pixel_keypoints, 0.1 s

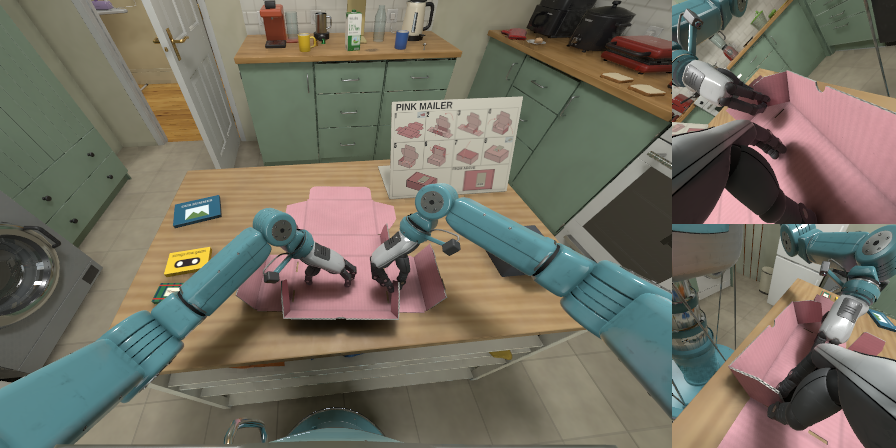R 130 144 570, 20 85 48, -98 14 15, 2, tips 14 33 125, 21 50 125, 4 52 125. L -19 145 620, -2 65 76, -100 -1 -1, 81, tips 15 0 125, 21 -94 125, 4 -97 125. Base. Head 0 49. Camera 1379, 0 -66 -75

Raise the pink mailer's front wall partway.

R549528500562590495547593499t500494499i500510498m500511500 L492546509470585505512586509t500500500i500500500m499499501
